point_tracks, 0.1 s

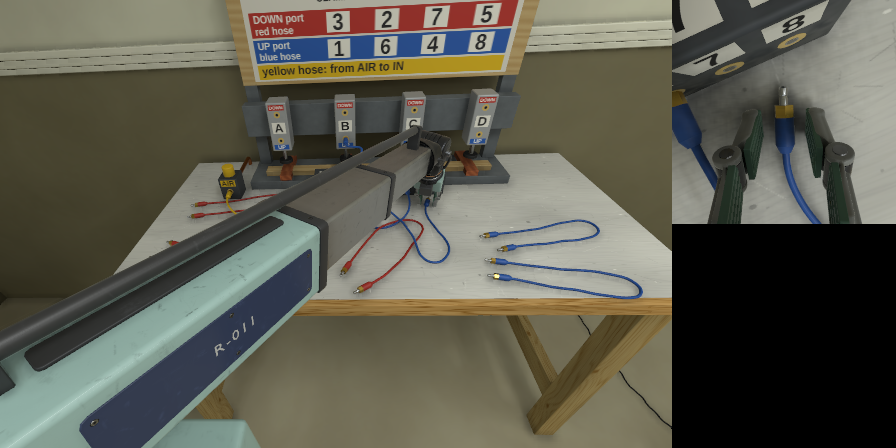R 272 -73 942, 21 46 86, 92 20 -33, 32. Base. Camera 563, -5 -78 -62
0: (428.3, 174.4, 0.839)
1: (417.6, 196.9, 0.951)
2: (435.5, 200.0, 0.934)
base: (0.000, 0.000, 0.000)

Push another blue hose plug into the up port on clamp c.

0: (428.2, 174.4, 0.839)
1: (422.9, 197.9, 0.946)
2: (429.9, 199.1, 0.939)
